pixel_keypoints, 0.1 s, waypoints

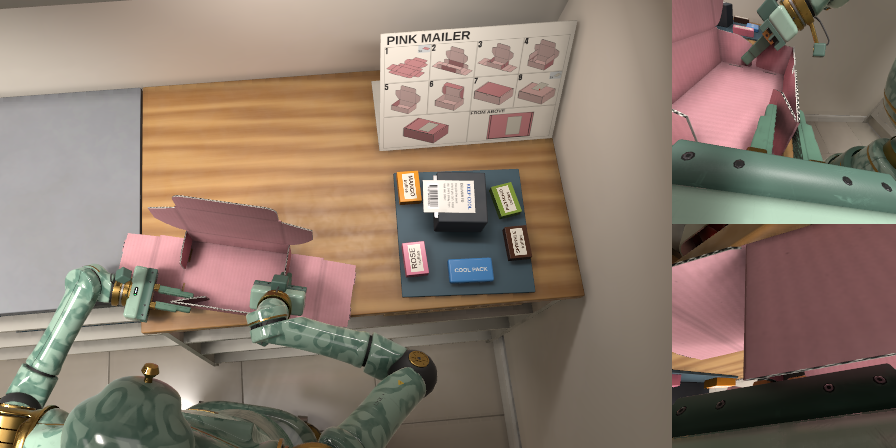R -112 121 1463, 8 -35 93, -99 -14 4, 2. L -324 170 1427, 97 21 16, -15 94 -30, 20. Base. Camera 2306, 1 -31 -95

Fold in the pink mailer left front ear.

R440617503453581502446579502 L295599500348631499353599501 B500500500
